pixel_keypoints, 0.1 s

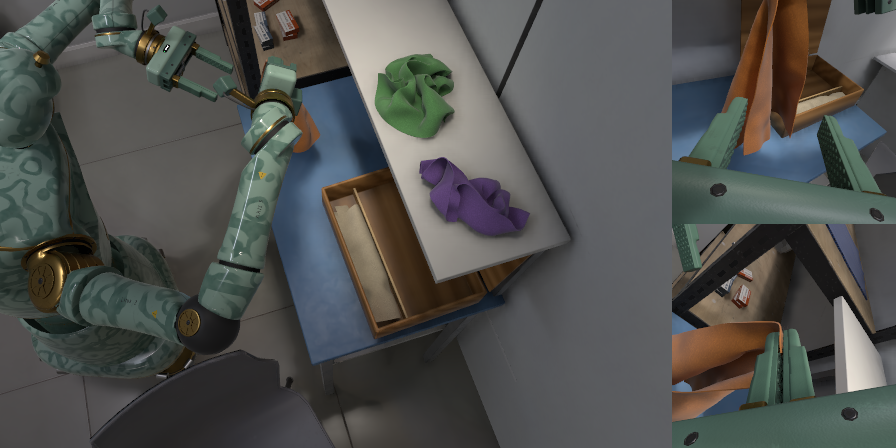R -107 -277 969, -6 -72 69, 33 -67 -67, 2. L -224 -273 1055, 90 42 10, -36 86 -37, 60. Base. Camera 1144, 0 -40 -92

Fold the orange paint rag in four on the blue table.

R431306485439267496443255501 L325244500 B500500500
